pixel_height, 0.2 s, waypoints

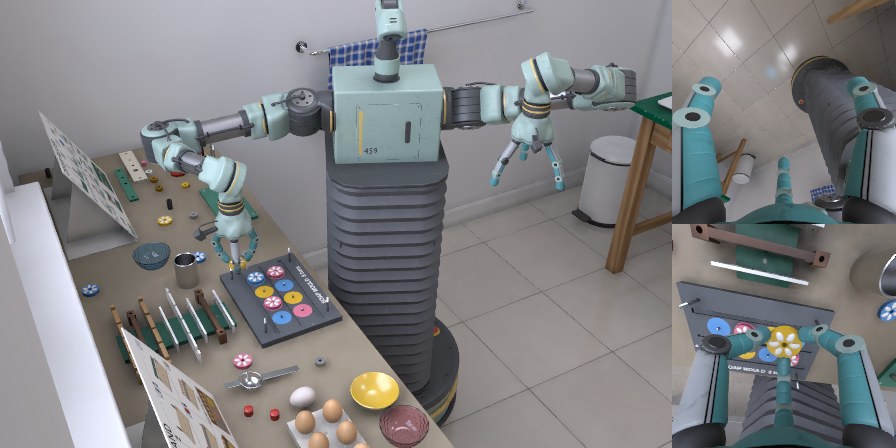R -250 1076 1421, 0 100 0, -14 0 99, 37, tips 0 -26 146, 23 14 146, -24 14 146. L 424 845 1437, 0 100 0, -93 0 -37, 142, tips 0 82 147, 71 -41 147, -71 -41 147. Base. Camera 1200, 0 56 83, 100 1 0

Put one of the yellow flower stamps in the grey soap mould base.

R262267118500501500485t500505499i494496497m507496498 L525172354
